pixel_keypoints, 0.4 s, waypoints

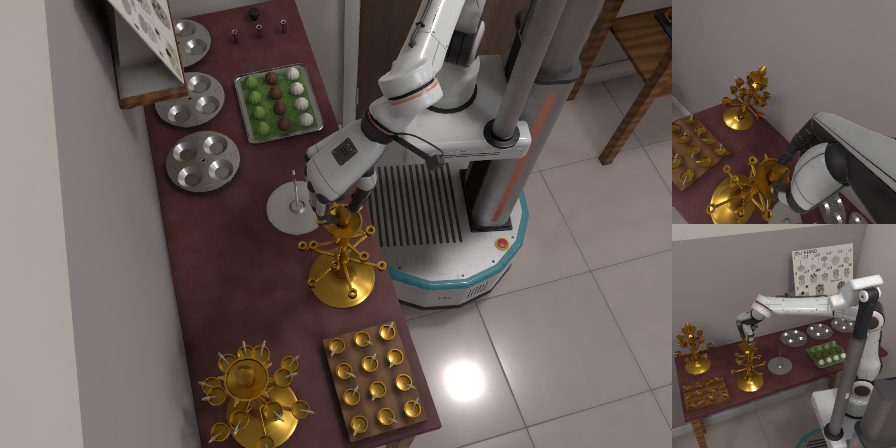R 10 -21 1201, 0 48 88, -89 41 -22, 13, tips 19 40 177, 23 86 178, 10 63 99, -14 59 87, -31 57 79. Base. Camera 1358, 0 -47 -88

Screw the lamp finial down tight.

R505430499514475500496488499t497496500i504504500m500500500r500500500l501501500 B500500500
